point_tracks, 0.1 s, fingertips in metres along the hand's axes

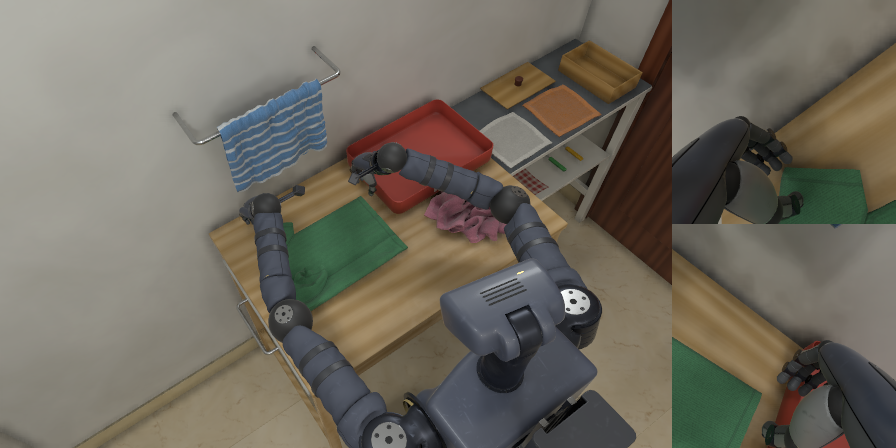R 81 -109 1530, 8 58 81, -55 -66 52, 44, tips 15 17 124, 21 77 125, 4 77 125, -12 76 122, -28 79 110. L -199 -2 1555, 8 58 81, 54 66 -52, 32, tips 15 -23 124, 21 -71 126, 4 -71 126, -12 -71 122, -28 -73 109. Base. Camera 2099, -8 -58 -81
0: (362.3, 155.0, 1.432)
1: (370.5, 191.4, 1.513)
2: (357.3, 177.1, 1.546)
3 thumb: (0.015, 0.017, 0.124)
4 index: (0.021, 0.077, 0.125)
5 middle: (0.004, 0.077, 0.125)
6 ring: (-0.012, 0.076, 0.122)
7 little: (-0.028, 0.079, 0.110)
10: (256.8, 196.0, 1.458)
11: (269.5, 228.3, 1.541)
12: (260.8, 216.2, 1.568)
13 thumb: (0.015, -0.023, 0.124)
14 index: (0.021, -0.071, 0.126)
15 middle: (0.004, -0.071, 0.126)
16 ring: (-0.012, -0.071, 0.122)
17 little: (-0.028, -0.073, 0.109)
base: (0.000, 0.000, 0.000)

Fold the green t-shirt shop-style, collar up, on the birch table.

0: (362.2, 155.0, 1.433)
1: (370.4, 191.4, 1.513)
2: (357.2, 177.1, 1.547)
6 ring: (-0.012, 0.077, 0.122)
10: (257.7, 198.8, 1.468)
11: (270.3, 230.7, 1.551)
12: (261.6, 218.6, 1.579)
16 ring: (-0.012, -0.070, 0.122)
